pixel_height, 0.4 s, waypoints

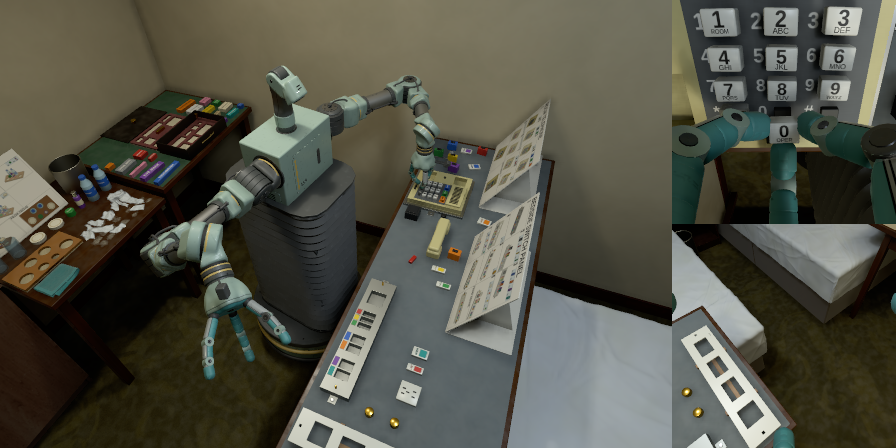R -207 745 393, 38 49 -78, -88 44 -16, 142, tips 0 -82 147, 71 41 147, -71 41 147. L 272 1119 1303, 0 100 0, 9 0 -100, 14, tips 0 18 146, 15 -9 146, -8 -5 143. Base. Camera 1182, -4 71 70, 100 6 0

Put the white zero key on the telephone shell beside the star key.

R248354437500500500500t500500500m500500500 L420183056500500500486t500492497i493509496m502501499 B500500500
